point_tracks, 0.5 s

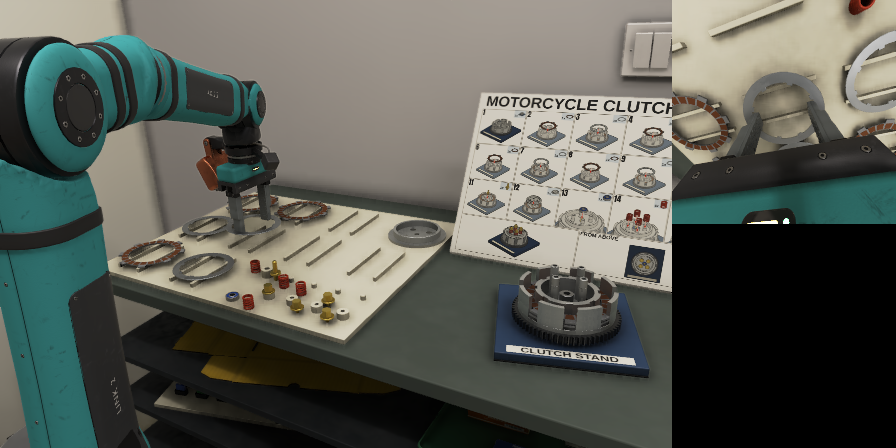R -162 -8 1128, 6 93 37, -57 34 -74, 63. Camera 1312, -6 -93 -37
0: (244.2, 159.4, 1.083)
1: (265.9, 212.0, 1.159)
2: (236.7, 226.3, 1.096)

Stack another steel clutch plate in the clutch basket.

0: (254.6, 148.9, 1.058)
1: (276.7, 203.1, 1.134)
2: (246.3, 217.8, 1.070)
